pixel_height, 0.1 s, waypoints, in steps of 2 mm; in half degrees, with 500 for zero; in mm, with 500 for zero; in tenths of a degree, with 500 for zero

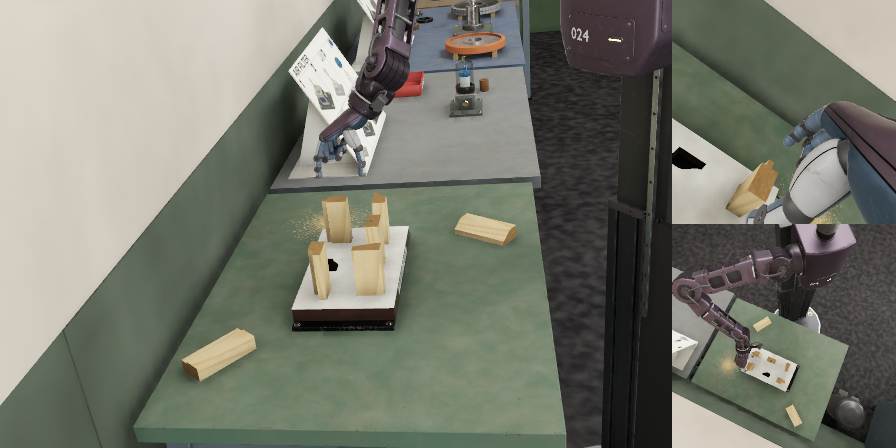R -59 540 1331, -4 99 -16, -99 -1 15, 45, tips 13 0 104, 13 78 105, 5 37 61, -8 33 52, -18 33 47. Base. Camera 1565, -5 44 90, 99 12 0

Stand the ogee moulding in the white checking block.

R347157526500500500499i500500500m500500500r500500501l501499502 B500500501
